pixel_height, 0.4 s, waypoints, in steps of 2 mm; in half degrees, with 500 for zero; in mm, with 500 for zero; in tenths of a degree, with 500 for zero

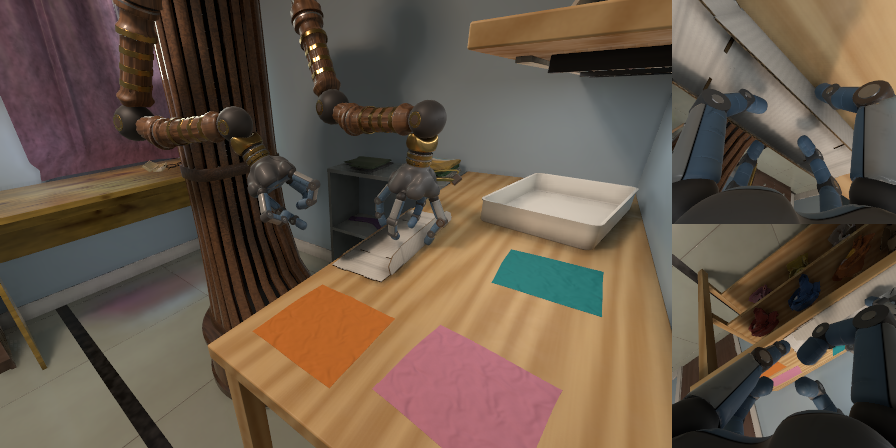R -96 297 704, 52 82 -23, 75 -57 -33, 15, tips 0 0 179, 34 0 132, 0 35 132, -34 0 132. L 169 346 752, -12 99 9, 77 15 -62, 110, tips 0 69 179, 44 0 175, 0 -61 178, -44 0 175. Base. Camera 1178, -1 40 92, 100 4 0

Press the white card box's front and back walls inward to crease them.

R301222440500500500501t500500500i500500500m500500500r500500500 L405228416500500500487t500495500i509500503m501505501r491500503 B500500500
